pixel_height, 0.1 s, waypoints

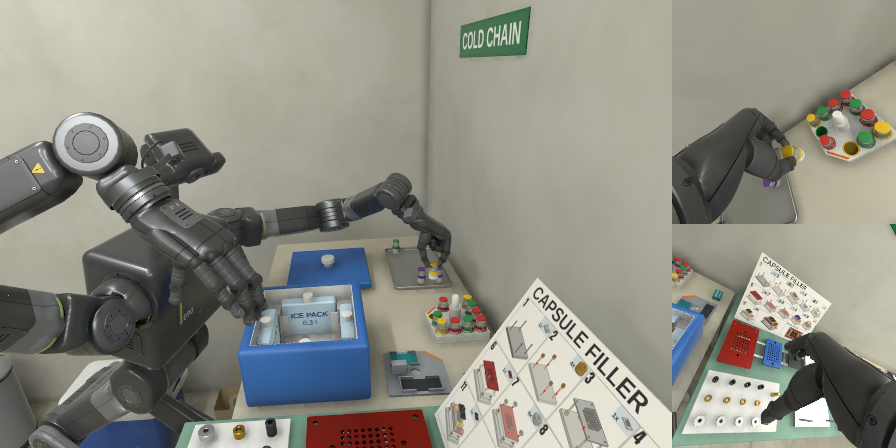R -168 269 448, 0 100 0, 96 0 -27, 96, tips 15 -12 123, 21 106 124, 4 106 125, -13 107 122, -28 104 102. L 226 499 963, -1 100 1, -100 -1 -5, 8, tips 16 -29 124, 16 -60 125, 7 -45 62, -10 -43 56, -22 -42 51. Base. Camera 628, -2 36 93, 100 6 0

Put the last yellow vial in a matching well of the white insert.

R215299359500500500500t500500500 L435273123500489500492t501488497i502511496m500501500r500500500l501501500 B500500500
